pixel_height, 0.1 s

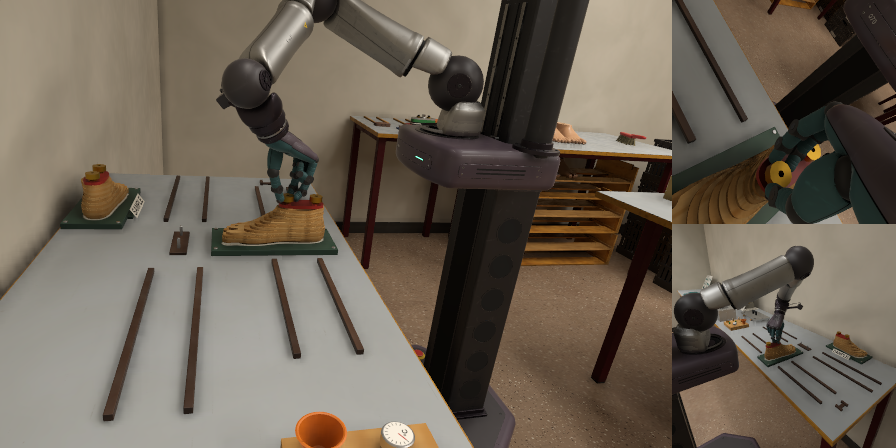R -67 274 859, 0 100 0, 70 0 71, 17, tips 14 29 124, 24 60 125, 5 61 125, -10 43 56, -22 42 51. Base. Camera 378, 3 35 93, 100 -10 0

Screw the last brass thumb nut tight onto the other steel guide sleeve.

R286193105500576500485t504526490i498487496m500490495r500499500l500500500 B500500500
